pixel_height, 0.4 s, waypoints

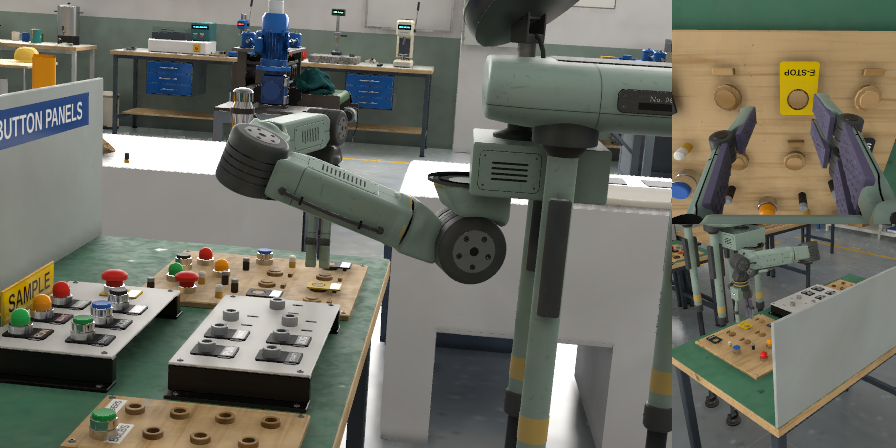R -5 466 1949, 1 100 -1, -12 0 -99, 54. Base. Camera 532, 1 20 98, 100 -6 0

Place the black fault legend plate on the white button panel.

R329245049501500502500 B500500500
